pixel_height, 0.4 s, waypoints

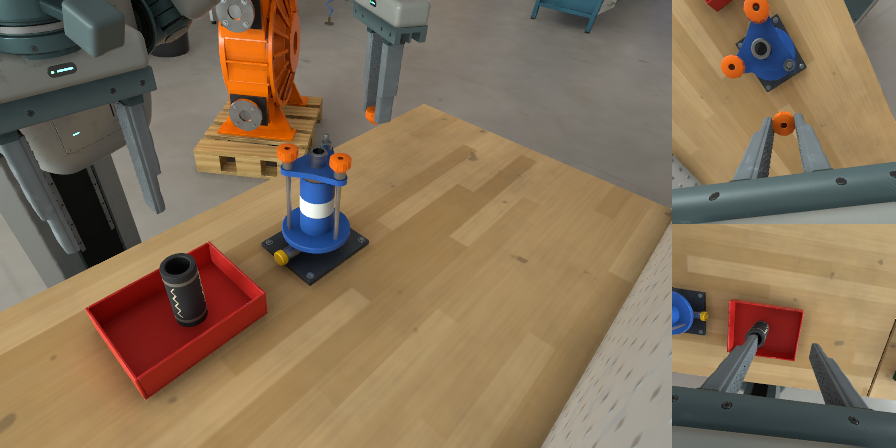R -204 276 310, 0 100 0, -70 0 -71, 74. L 79 295 607, 1 100 0, -37 1 93, 29. Camera 541, 3 66 75, 100 -5 0

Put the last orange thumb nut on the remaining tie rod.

R111216265500500500500 L326111243500428501472
